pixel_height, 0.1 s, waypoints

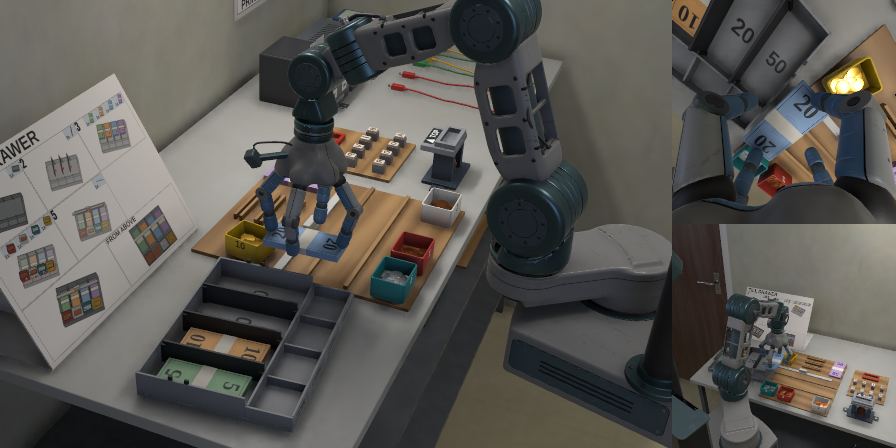R -10 807 1270, -3 100 -8, 34 9 94, 96, tips 0 -58 158, 59 0 158, 0 58 158, -59 0 158. Camera 909, 2 53 85, 100 -4 0

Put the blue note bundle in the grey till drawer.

R274249102500506500501t500500500i487500499m500500500r513500499
